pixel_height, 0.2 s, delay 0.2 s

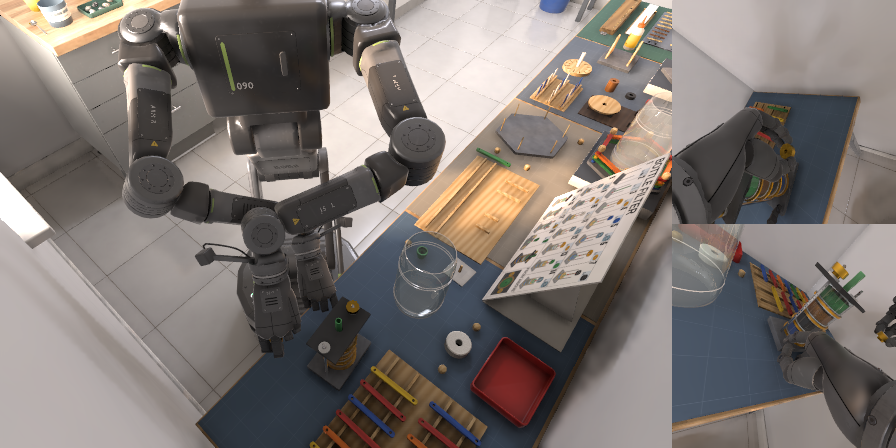R -36 883 432, 7 98 -19, 29 -20 -93, 0, tips 32 78 95, 29 110 121, 6 40 64, -10 37 59, -22 37 54. L -130 742 303, 1 100 0, -15 0 99, 20, tips 15 -29 124, 24 -63 125, 6 -64 126, -10 -43 57, -22 -42 52. Base. Camera 893, -1 79 61, 100 2 0

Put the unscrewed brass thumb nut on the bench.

R326306004503500502500t500500500i499490504m500500501r500500500l500500501 L275347088500509500485t500493499i500502499m500505498r500500499l501501499 B500500500
